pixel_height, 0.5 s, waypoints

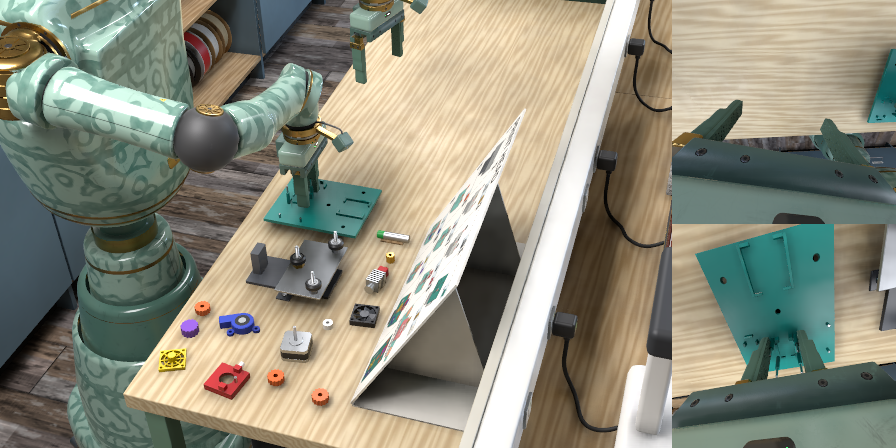R -114 1016 1404, 0 100 0, -34 0 -94, 37. L 26 904 1659, 1 100 0, -60 0 -80, 110. Base. Camera 1055, -4 61 79, 100 6 0

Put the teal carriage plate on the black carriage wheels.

R296173112500501500491 L379062151501499500500 B500500500
